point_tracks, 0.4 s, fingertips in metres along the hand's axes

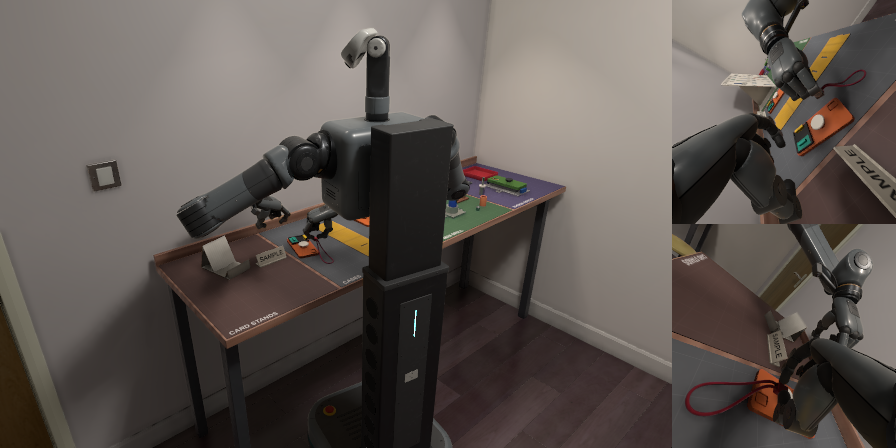R -78 51 1656, -24 85 47, -95 -10 -29, 2, tips 17 32 108, 25 56 109, 6 45 63, -13 42 57. L -229 1 1661, -9 75 66, -81 33 -49, 29, tips 17 -15 108, 27 -78 109, 6 -44 75, -13 -40 67. Base. Camera 793, -1 -91 -41
0: (320.6, 208.2, 1.600)
1: (316.1, 237.5, 1.659)
2: (310.2, 237.0, 1.653)
3 thumb: (0.017, 0.032, 0.108)
4 index: (0.025, 0.056, 0.109)
5 middle: (0.006, 0.045, 0.063)
6 ring: (-0.013, 0.042, 0.057)
10: (271.2, 197.1, 1.582)
11: (265.1, 225.6, 1.649)
12: (277.1, 221.2, 1.673)
13 thumb: (0.017, -0.015, 0.108)
14 index: (0.027, -0.078, 0.109)
15 middle: (0.006, -0.044, 0.075)
16 ring: (-0.013, -0.040, 0.067)
base: (0.000, 0.000, 0.000)

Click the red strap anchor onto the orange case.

0: (314.2, 216.1, 1.598)
1: (314.6, 243.5, 1.668)
2: (309.1, 243.8, 1.664)
3 thumb: (0.018, 0.044, 0.103)
4 index: (0.024, 0.045, 0.102)
5 middle: (0.006, 0.044, 0.064)
6 ring: (-0.013, 0.043, 0.057)
10: (271.2, 197.1, 1.582)
11: (265.0, 225.7, 1.649)
12: (277.1, 221.2, 1.673)
16 ring: (-0.013, -0.041, 0.066)
